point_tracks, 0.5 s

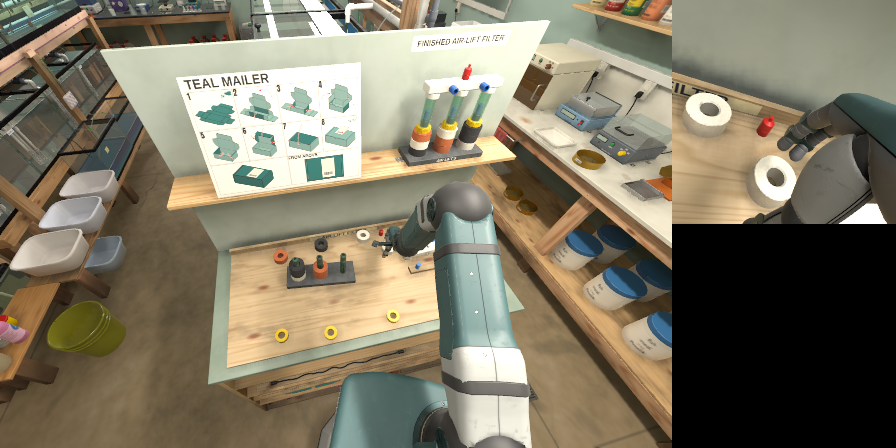R 196 85 1033, -17 56 81, 27 -77 58, 68, tips 16 5 125, 21 88 126, 4 88 125. Base. Head 14 49. Camera 1808, 0 -65 -76
0: (396.3, 228.1, 0.935)
1: (383.5, 254.3, 1.007)
2: (387.1, 235.8, 1.059)
3: (0.016, 0.005, 0.125)
4: (0.021, 0.088, 0.126)
5: (0.004, 0.088, 0.125)
base: (0.000, 0.000, 0.000)
head: (0.236, 0.864)

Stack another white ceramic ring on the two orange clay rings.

0: (403.7, 224.5, 0.948)
1: (390.8, 250.7, 1.020)
2: (394.6, 232.7, 1.071)
